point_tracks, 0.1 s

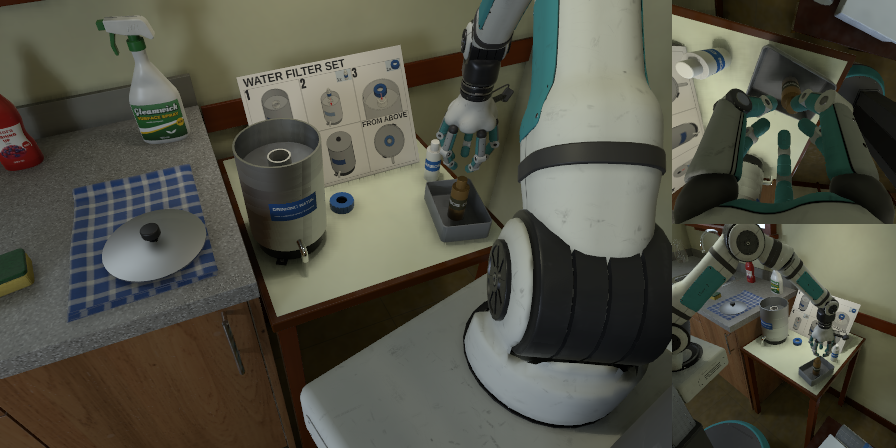R 272 -140 977, 3 72 69, -34 66 -67, 38, tips 0 -27 147, 26 -8 146, 16 22 147, -16 22 146, -25 -9 146. Base. Camera 741, -4 -72 -69
0: (471.9, 107.3, 0.894)
1: (464.3, 150.1, 0.997)
2: (460.0, 165.4, 0.958)
3: (0.000, -0.027, 0.147)
4: (0.026, -0.008, 0.146)
5: (0.016, 0.022, 0.147)
6: (-0.016, 0.022, 0.146)
7: (-0.025, -0.009, 0.146)
base: (0.000, 0.000, 0.000)

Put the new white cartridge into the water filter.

0: (461.8, 94.9, 0.927)
1: (455.4, 137.9, 1.029)
2: (451.0, 152.1, 0.990)
3: (0.000, -0.026, 0.147)
4: (0.026, -0.008, 0.147)
5: (0.016, 0.021, 0.147)
6: (-0.015, 0.021, 0.147)
7: (-0.025, -0.008, 0.147)
